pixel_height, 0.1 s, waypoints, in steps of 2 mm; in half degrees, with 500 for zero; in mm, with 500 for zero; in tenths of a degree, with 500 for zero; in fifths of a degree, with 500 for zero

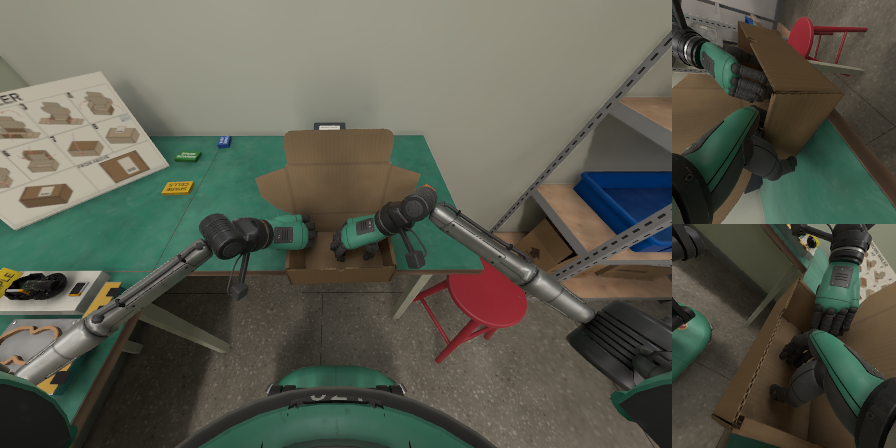R 46 492 282, -1 100 8, -100 -1 0, 43, tips 15 18 124, 21 76 125, 4 76 125, -12 77 122, -28 78 109. L -105 477 330, -10 78 62, -100 -8 -5, 34, tips 15 -24 124, 21 -75 125, 4 -71 126, -13 -69 122, -28 -70 109. Base. Head 0 46. Camera 1309, 0 79 62, 100 0 0

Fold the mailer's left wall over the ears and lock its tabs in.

R354258403500500500501t503501501i500502500m500500500r500500499l499501500 L293236416499500498496t500496500i500500500m500501499r500506500l500507500 B500500500 E501500
